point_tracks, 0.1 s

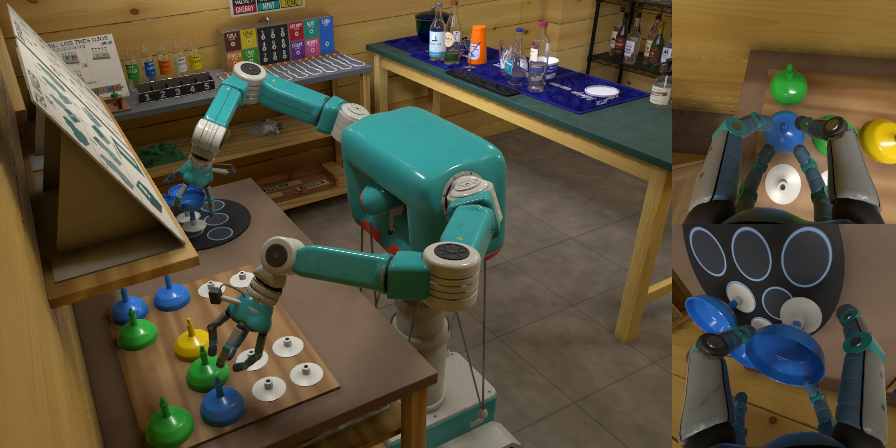R -393 -69 1639, -38 69 62, -42 47 -78, 76, tips 0 -48 123, 75 0 122, 0 42 123, -76 0 122. L -198 241 1105, -50 86 9, -86 -51 7, 36, tips 0 25 123, 25 0 123, 0 -24 123, -25 0 123. Base. Camera 871, -5 -87 -49
0: (198.7, 163.4, 1.565)
1: (198.5, 189.4, 1.676)
2: (176.6, 205.0, 1.602)
3: (0.000, -0.048, 0.123)
4: (0.075, 0.000, 0.122)
5: (0.000, 0.042, 0.123)
6: (-0.076, 0.000, 0.122)
10: (257.6, 300.2, 1.094)
11: (211.9, 348.7, 1.107)
12: (238.1, 364.9, 1.103)
13: (0.000, 0.025, 0.123)
14: (0.025, 0.000, 0.123)
15: (0.000, -0.024, 0.123)
16: (-0.025, 0.000, 0.123)
base: (0.000, 0.000, 0.000)

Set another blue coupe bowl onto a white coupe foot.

0: (194.3, 159.6, 1.595)
1: (195.6, 185.9, 1.704)
2: (174.7, 198.0, 1.644)
3: (0.000, -0.038, 0.122)
4: (0.075, 0.000, 0.121)
5: (0.000, 0.027, 0.121)
10: (257.7, 300.1, 1.094)
11: (211.9, 348.7, 1.107)
12: (238.1, 364.9, 1.103)
14: (0.024, 0.000, 0.123)
15: (0.000, -0.025, 0.123)
